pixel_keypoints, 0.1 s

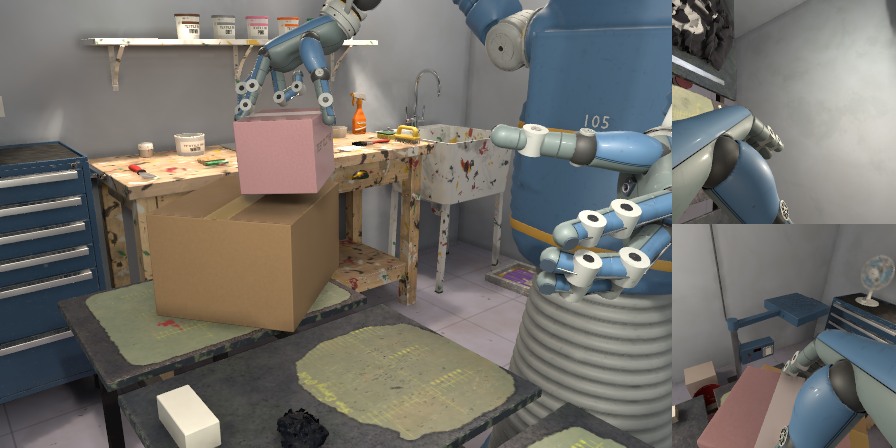R -101 -220 1114, -5 99 -13, -98 -3 18, 150, tips 28 -14 197, 41 163 200, 10 161 200, -19 69 90. L 210 -41 577, -99 -3 -14, -8 -66 75, 154, tips 26 17 196, 37 -167 199, 7 -168 200, -22 -169 194. Camera 524, 0 -95 -30

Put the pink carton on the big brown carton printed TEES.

R431252527461335529390333527t503532505i499487503m500488500r500500500 L803447500672373500732524500t500500500
